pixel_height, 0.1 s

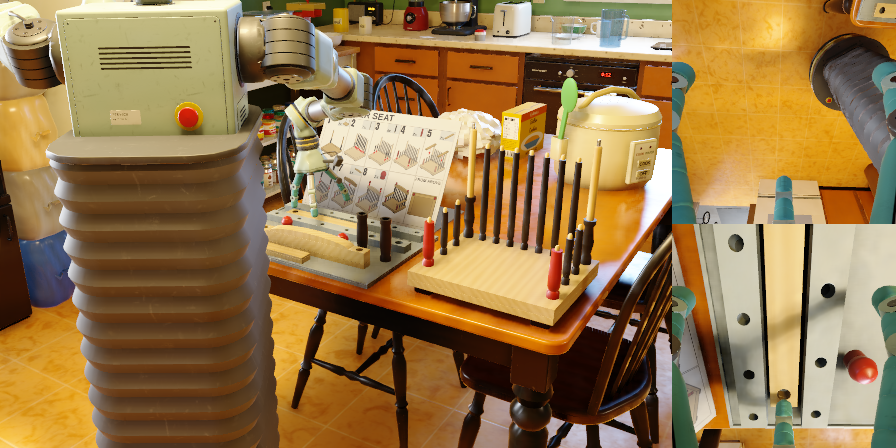R -59 650 1816, 14 99 -10, -90 9 -42, 142, tips 0 -82 147, 71 41 147, -71 41 146. L -552 248 1763, 0 100 0, 100 0 -2, 142, tips 0 82 147, 71 -41 147, -71 -41 147. Base. Camera 712, -1 36 93, 100 2 0

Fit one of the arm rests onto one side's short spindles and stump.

R318208049t500500500i500500500m500500500 L105055464500500500500 B500500500
